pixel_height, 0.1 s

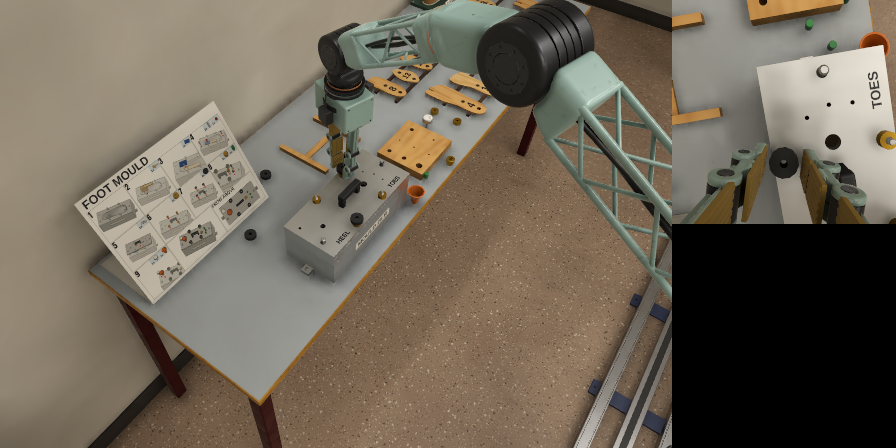R 22 1035 1009, 0 100 0, 58 0 -81, 39. Base. Camera 1187, 0 79 62, 100 -1 0

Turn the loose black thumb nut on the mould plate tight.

R342163152500456500500 B500500500
